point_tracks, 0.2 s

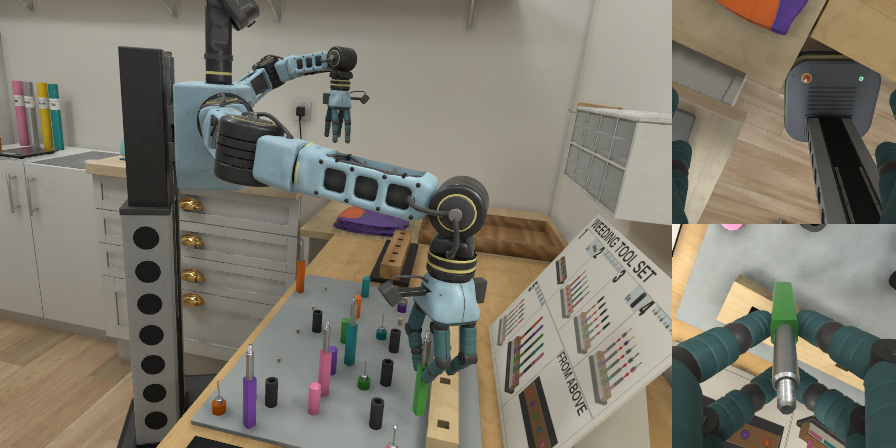R 134 189 631, -6 95 30, -29 -30 91, 9, tips 19 -12 130, 19 13 131, -19 6 128, -19 -6 128. L 3 -268 1438, -7 95 29, 20 30 -93, 112, tips 19 66 131, 19 -66 131, -19 -66 131, -19 66 131. Base. Camera 466, 6 -95 -29
0: (447.3, 282.6, 0.596)
1: (440.6, 371.4, 0.618)
2: (430.4, 359.1, 0.644)
3: (0.019, -0.012, 0.130)
4: (0.019, 0.013, 0.131)
5: (-0.019, 0.006, 0.128)
6: (-0.019, -0.006, 0.128)
10: (338.6, 93.8, 1.403)
11: (340.5, 137.6, 1.377)
12: (331.6, 132.0, 1.500)
13: (0.019, 0.066, 0.131)
14: (0.019, -0.066, 0.131)
15: (-0.019, -0.066, 0.131)
16: (-0.019, 0.066, 0.131)
base: (0.000, 0.000, 0.000)

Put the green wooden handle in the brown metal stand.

0: (448.2, 280.1, 0.594)
1: (439.6, 367.3, 0.621)
2: (432.4, 358.7, 0.639)
3: (0.019, -0.002, 0.126)
4: (0.019, -0.003, 0.124)
5: (-0.019, -0.002, 0.124)
6: (-0.019, 0.002, 0.124)
10: (338.6, 93.8, 1.403)
11: (340.5, 137.5, 1.377)
12: (331.6, 132.0, 1.500)
